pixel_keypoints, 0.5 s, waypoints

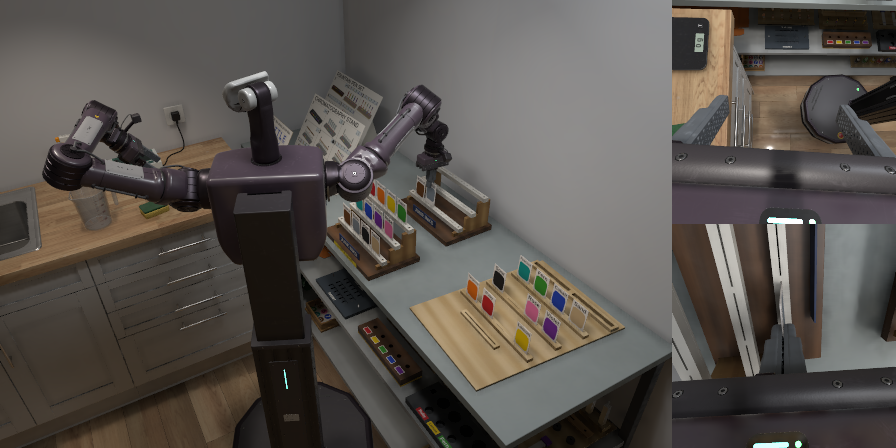R 342 -146 2000, -1 84 54, -89 25 -39, 0. L -560 -181 1731, 63 48 62, 37 51 -77, 110. Base. Camera 1162, -5 -82 -57

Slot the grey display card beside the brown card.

R596399503594442503589444503 L290381500325426500320400500 B501500500
